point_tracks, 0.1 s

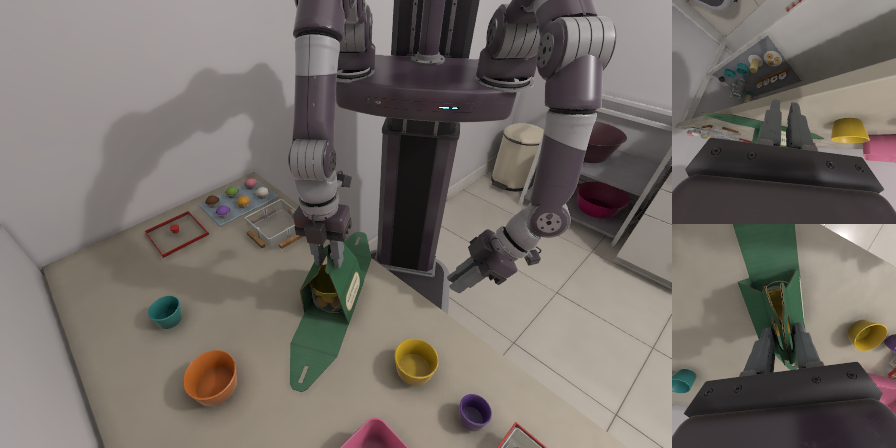R -14 69 733, 11 77 63, 94 12 -31, 30. L 258 124 784, -55 62 56, -3 65 -76, 14. Base. Camera 666, -4 -76 -65
0: (319.9, 209.5, 0.658)
1: (316.2, 255.5, 0.741)
2: (339.8, 259.3, 0.726)
10: (500.9, 248.3, 0.718)
11: (457.8, 287.4, 0.772)
12: (454.3, 275.3, 0.797)
base: (0.000, 0.000, 0.000)

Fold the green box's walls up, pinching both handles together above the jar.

0: (320.4, 209.5, 0.659)
1: (316.4, 255.4, 0.742)
2: (339.9, 259.2, 0.726)
10: (500.8, 248.3, 0.718)
11: (457.6, 287.4, 0.772)
12: (454.1, 275.3, 0.797)
